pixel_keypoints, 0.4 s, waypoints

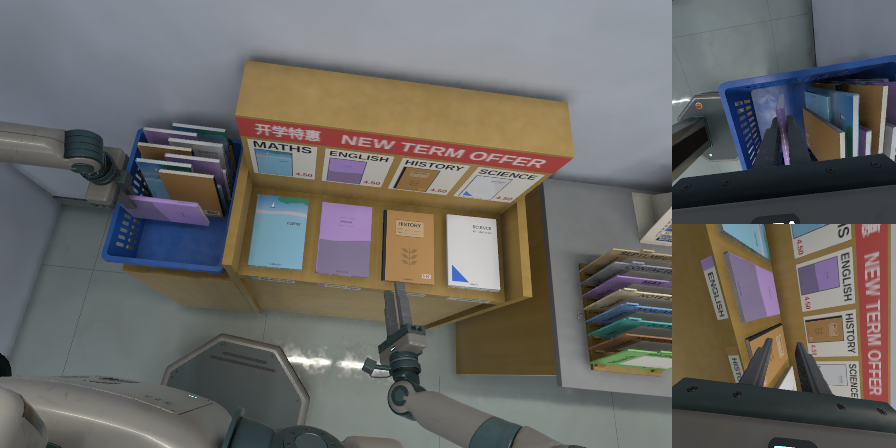R 144 168 1029, -3 -77 64, 42 -59 -69, 40. L -520 -58 1058, -9 32 94, 10 -94 33, 12. Base. Camera 1248, 9 -34 -94

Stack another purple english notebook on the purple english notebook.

R515668480507599466521587463 L264448373296482381297493382 B500500500
